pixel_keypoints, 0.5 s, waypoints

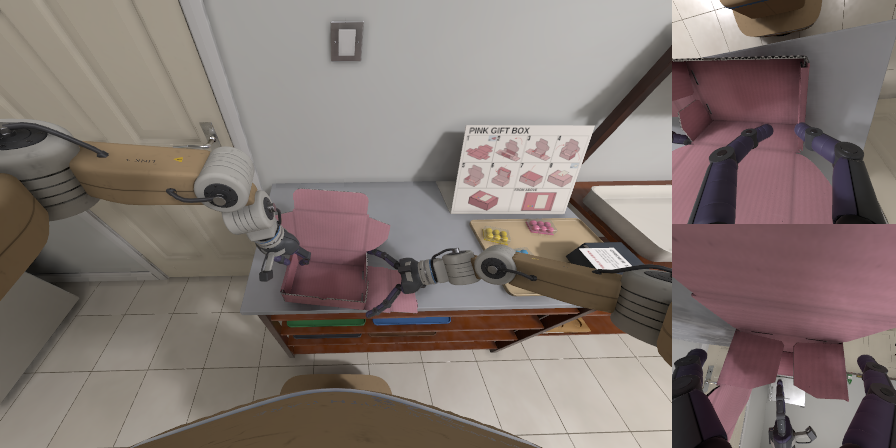R 89 159 626, -83 26 49, -10 81 -58, 126, tips 0 -92 135, 0 90 136. L -109 98 580, 16 50 85, -99 2 17, 24, tips 0 21 146, 0 -20 147. Base. Head 0 49. Camera 606, 0 -66 -75

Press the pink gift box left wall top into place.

R564573500523547501521622501t500499498i500503498 L440525500450554499464555501t500500500i500499500 B500501500 E501500
